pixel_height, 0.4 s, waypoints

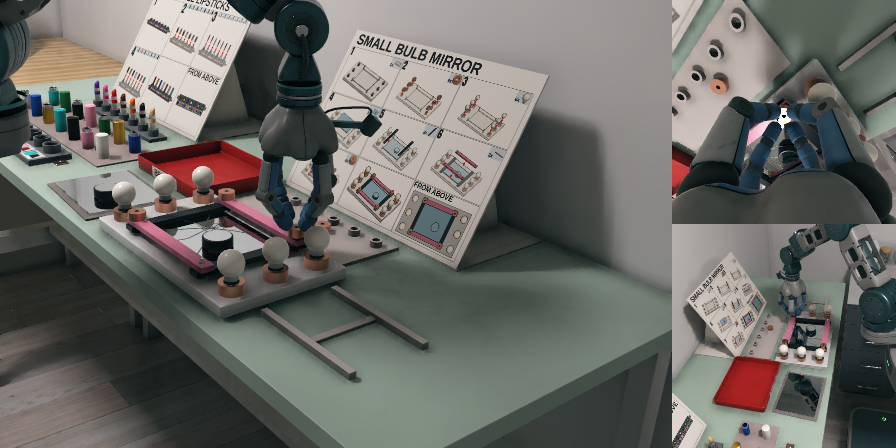R -38 428 1061, 0 100 0, -74 0 -67, 18, tips 0 -19 157, 18 0 157, 0 19 157, -18 0 157. Camera 501, 1 38 92, 100 -4 0

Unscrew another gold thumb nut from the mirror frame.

R296221063500511500500t500500500i500500500m500500500r500500500
